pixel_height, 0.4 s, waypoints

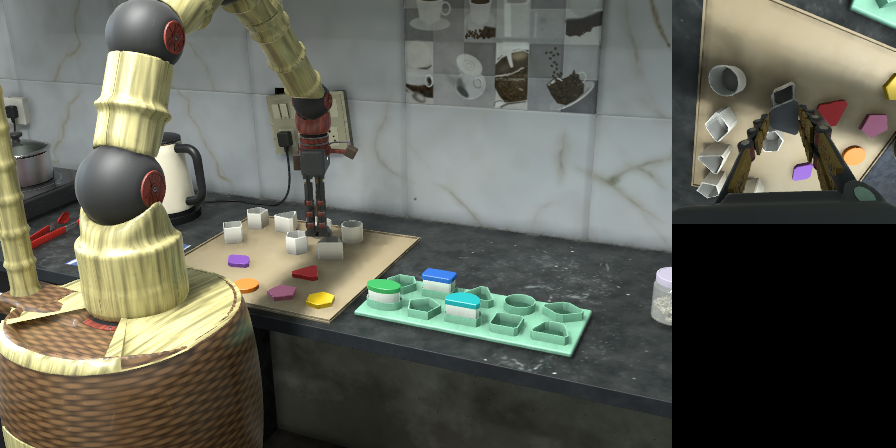R -68 622 1666, 0 100 0, -13 0 -99, 46. Camera 709, -2 35 94, 100 5 0

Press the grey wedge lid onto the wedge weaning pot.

R321223086500500500491
